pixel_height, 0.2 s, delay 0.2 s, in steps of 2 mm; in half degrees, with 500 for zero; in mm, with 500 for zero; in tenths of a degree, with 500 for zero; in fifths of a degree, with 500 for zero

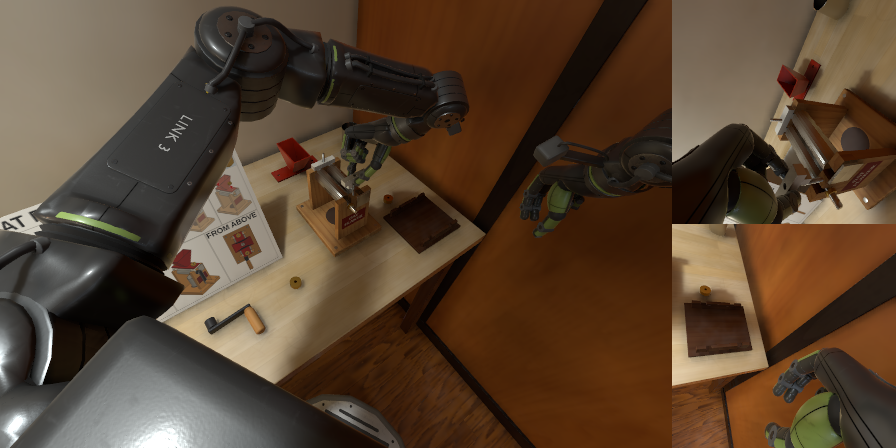R 346 399 316, -3 98 -17, 18 18 97, 28, tips 15 25 124, 24 68 125, 7 69 125, -10 40 66, -21 39 59. L 37 417 450, -41 85 -34, 54 -7 -84, 3, tips 16 -34 123, 17 -57 125, 7 -45 62, -10 -43 56, -22 -42 51. Base. Head 25 52. Camera 1421, 0 79 61, 100 0 0

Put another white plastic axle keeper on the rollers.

R534221511500500500501t500500500i500500500m500500500r500500499l500500500 L353176500505502504497t502485495i502515494m500500500r500501500l500500500 B500500500
